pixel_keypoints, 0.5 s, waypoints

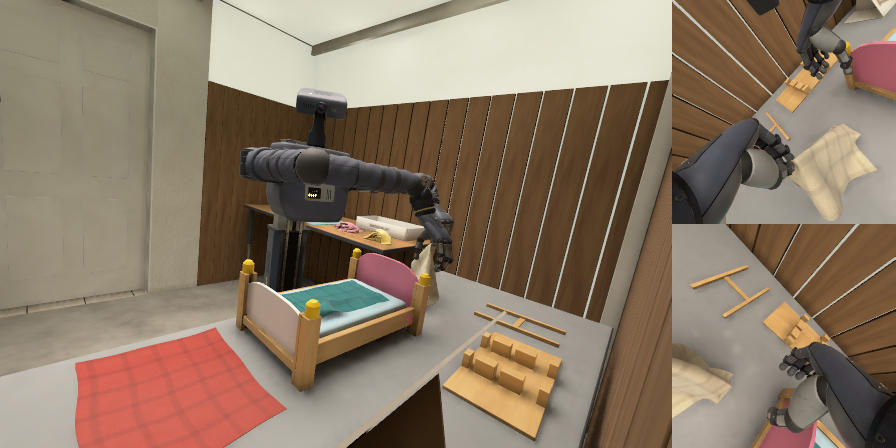R 268 109 880, -28 92 27, 76 39 -52, 56, tips 14 11 124, 23 82 126, 4 81 125, -12 82 122, -28 84 109. L 347 63 1071, -12 98 16, -50 -20 84, 0, tips 17 -41 124, 22 -54 126, 5 -49 125, -12 -47 122, -27 -50 110. Base. Camera 390, 13 -98 -16

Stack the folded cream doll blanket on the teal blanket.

R630545453592579469617609469t501500500i498500499m500501500r500501500l500501500 L602475500594524500599526500t500485494i499512495m500504498r500500500l500500500 B500500500
